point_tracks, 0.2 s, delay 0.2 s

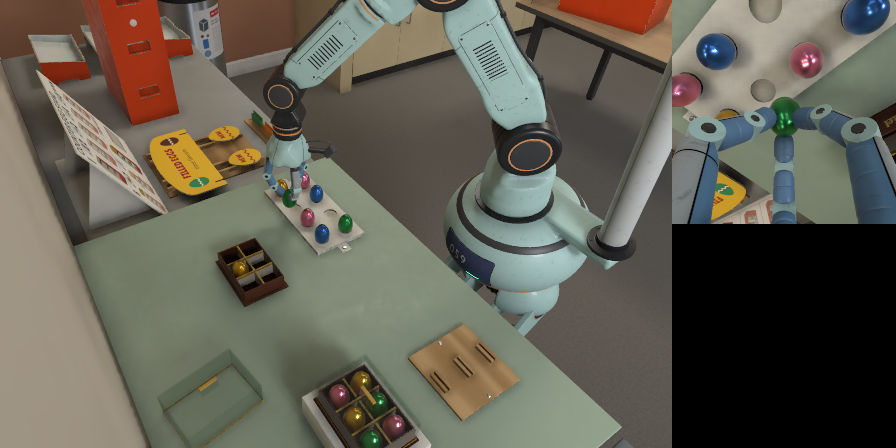R -104 -75 1141, -4 74 68, -59 53 -61, 17, tips 0 -16 146, 15 9 146, -14 8 146. Base. Camera 800, 3 -74 -68
0: (286.9, 144.5, 1.060)
1: (293.7, 185.6, 1.152)
2: (282.9, 193.7, 1.130)
3: (0.000, -0.016, 0.146)
4: (0.015, 0.009, 0.146)
5: (-0.014, 0.008, 0.146)
base: (0.000, 0.000, 0.000)

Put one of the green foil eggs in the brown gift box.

0: (267.1, 160.4, 0.972)
1: (273.8, 205.4, 1.059)
2: (266.5, 211.1, 1.045)
3: (0.000, -0.008, 0.142)
4: (0.005, 0.003, 0.141)
5: (-0.005, 0.002, 0.141)
